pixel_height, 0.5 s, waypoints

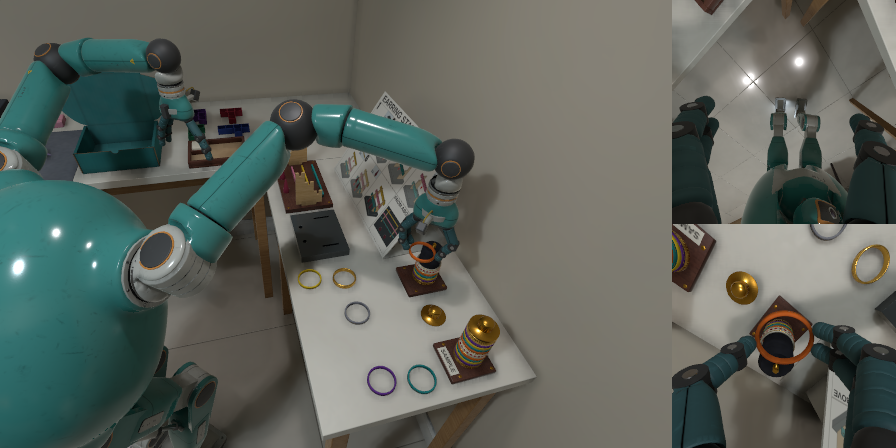R 229 605 573, -1 100 0, -85 -1 53, 54, tips 0 -36 146, 12 35 147, -12 35 147. L -367 568 874, 0 100 0, 89 0 -45, 126, tips 0 75 145, 12 -74 147, -12 -74 147. Base. Camera 758, 4 69 73, 100 -6 0

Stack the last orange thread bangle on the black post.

R436235158500490500496t500502500i500498500m500498500 L185146190 B500500500
